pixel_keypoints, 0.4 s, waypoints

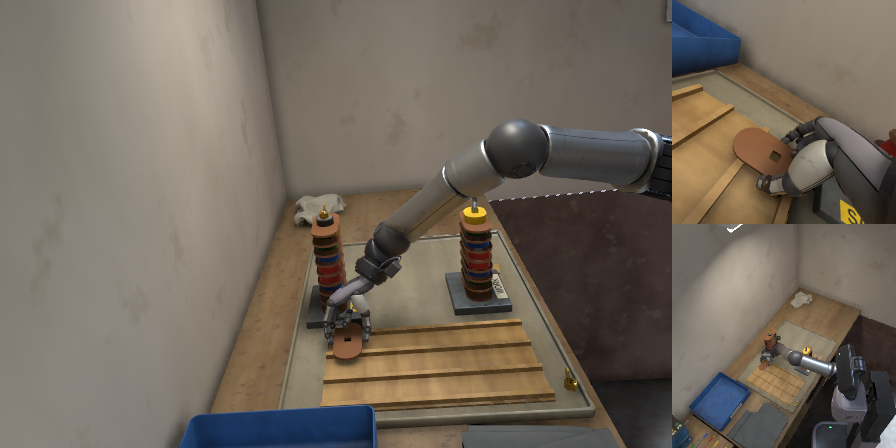R 21 209 1056, 8 100 -3, -99 8 9, 34, tips 13 7 104, 13 71 105, 5 36 62, -8 34 55. Base. Camera 622, -11 -92 -38

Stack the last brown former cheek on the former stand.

R507547491523644492503646490t501509500i501491500m500500496r500500497 B500500500
